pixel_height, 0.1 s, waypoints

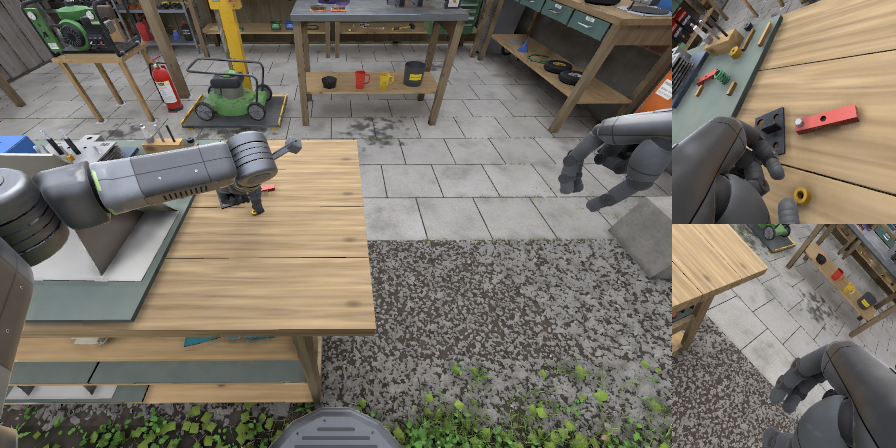R 333 247 276, 0 100 -1, -26 0 97, 20, tips 15 30 124, 24 64 125, 7 64 125, -10 40 66, -21 39 59. L -203 464 467, 0 100 0, 71 0 -71, 9, tips 18 -29 106, 18 -63 107, 6 -43 73, -10 -40 65, -21 -39 59. Base. Head 0 45. Camera 491, 0 75 66, 100 0 0

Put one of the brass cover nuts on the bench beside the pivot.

R585192243500500500499t500500500i501500501m500500500r500500500l500500499 L249204034500500500503t500502501i500497501m500500502r500500501l500500501 B500500500 E503500
